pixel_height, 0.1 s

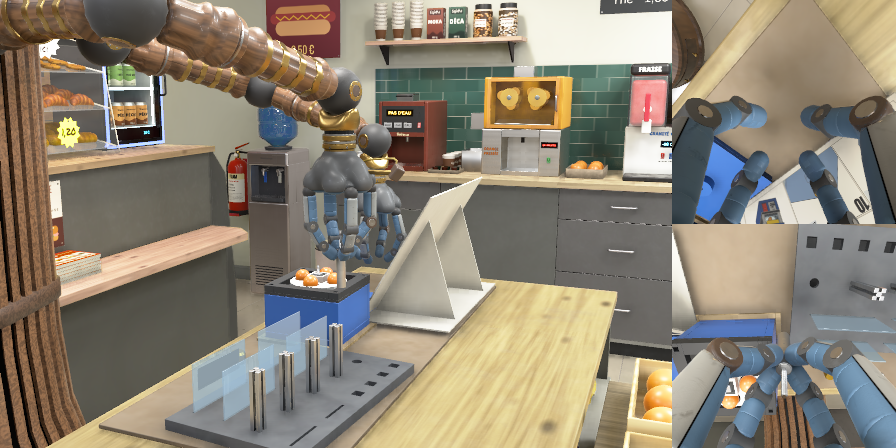R 6 286 1302, 1 100 -1, -95 0 -33, 10, tips 0 -15 178, 15 0 178, 0 15 179, -15 0 178. L 91 405 1796, 0 100 0, 41 0 91, 54, tips 0 36 179, 37 0 179, 0 -37 179, -36 0 179. Base. Camera 493, 0 18 98, 100 1 0

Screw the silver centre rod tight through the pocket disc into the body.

R330236221501476501490t500519488i472500482m500472481r528501481 L373253087500500500501t500501500i501500499m500500500r500500500 B500500500
